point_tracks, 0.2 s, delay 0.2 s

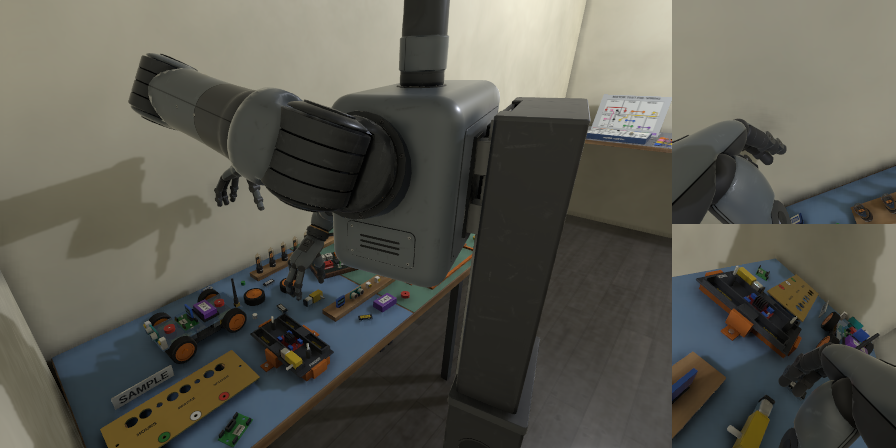R -76 173 1019, 3 91 42, -68 33 -65, 77, tips 17 0 124, 28 93 125, 6 94 124, -13 40 67. L -255 -60 1018, 4 91 42, 86 19 -48, 96, tips 17 13 122, 29 -106 123, 6 -107 125, -18 -107 121. Base. Camera 632, -4 -91 -42
0: (304.8, 247.4, 0.969)
1: (320.2, 277.7, 1.051)
2: (294.6, 293.1, 0.988)
3: (0.017, 0.000, 0.124)
4: (0.028, 0.093, 0.125)
5: (0.006, 0.094, 0.124)
6: (-0.013, 0.040, 0.067)
10: (237.0, 159.2, 0.967)
11: (259.2, 204.9, 0.990)
12: (228.5, 198.2, 1.046)
13: (0.017, 0.013, 0.122)
14: (0.029, -0.106, 0.123)
15: (0.006, -0.107, 0.125)
16: (-0.018, -0.107, 0.121)
base: (0.000, 0.000, 0.000)

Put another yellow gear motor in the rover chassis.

0: (308.5, 256.5, 0.972)
1: (323.9, 285.9, 1.054)
2: (298.7, 301.9, 0.991)
3: (0.017, -0.001, 0.124)
5: (0.006, 0.093, 0.124)
10: (236.9, 159.2, 0.967)
11: (259.1, 204.9, 0.990)
12: (228.4, 198.2, 1.045)
